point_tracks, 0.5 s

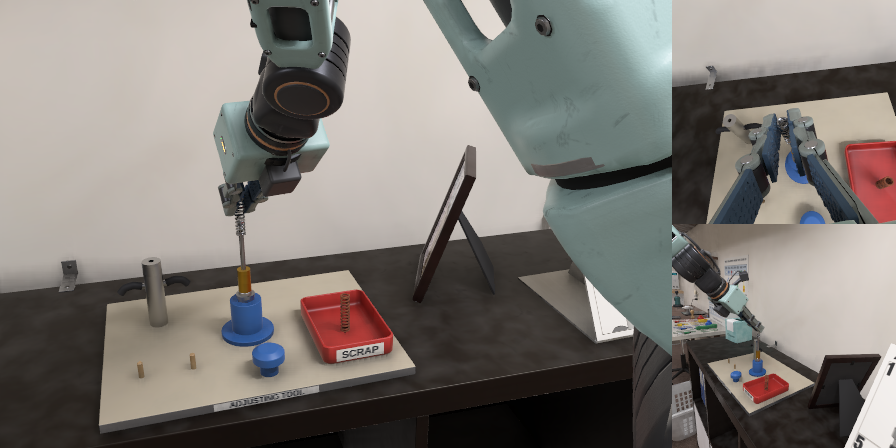R -114 -30 771, -32 35 88, 90 -17 40, 11. Camera 466, -1 -92 -38
0: (262.1, 152.8, 0.666)
1: (226.7, 200.2, 0.765)
2: (251.9, 196.1, 0.777)

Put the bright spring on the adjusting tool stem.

0: (264.2, 190.9, 0.682)
1: (230.8, 232.2, 0.781)
2: (252.6, 228.2, 0.792)
